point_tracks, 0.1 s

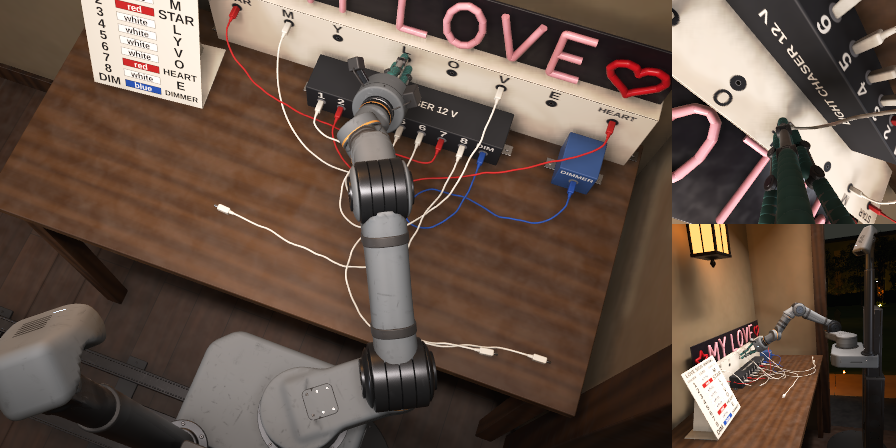R 135 -324 1582, 30 -58 76, -16 75 64, 16. Base. Camera 1522, -1 -36 -93
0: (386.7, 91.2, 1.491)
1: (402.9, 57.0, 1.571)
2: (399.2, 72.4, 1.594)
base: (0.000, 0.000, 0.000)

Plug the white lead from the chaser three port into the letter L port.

0: (386.3, 92.1, 1.489)
1: (403.3, 54.5, 1.564)
2: (398.1, 76.5, 1.597)
